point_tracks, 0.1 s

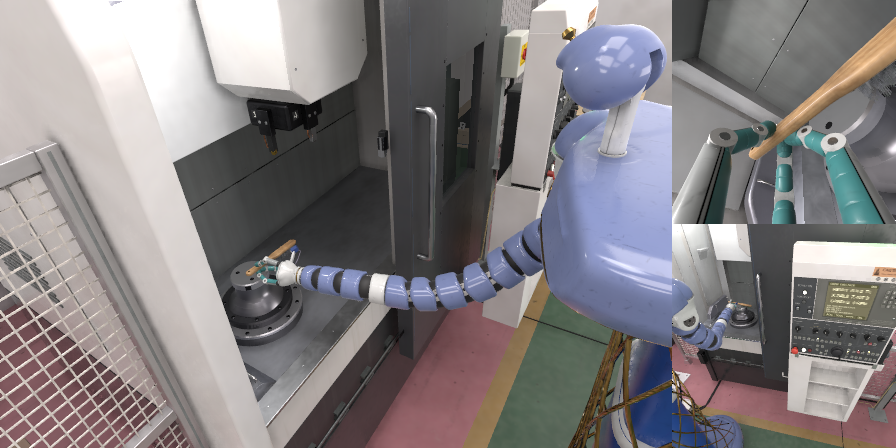R -270 160 1528, -91 -10 40, 17 79 59, 6, tips 0 -19 146, 4 6 142, -6 4 146. Camera 2113, -11 -83 -55
0: (288.4, 272.9, 1.480)
1: (258.0, 265.2, 1.520)
2: (260.0, 270.6, 1.536)
3: (0.000, -0.019, 0.146)
4: (0.004, 0.006, 0.142)
5: (-0.006, 0.004, 0.146)

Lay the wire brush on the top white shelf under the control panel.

0: (301.7, 280.8, 1.486)
1: (270.6, 271.4, 1.521)
2: (272.6, 276.7, 1.540)
3: (0.000, 0.004, 0.133)
4: (-0.012, -0.008, 0.127)
5: (0.016, -0.010, 0.129)
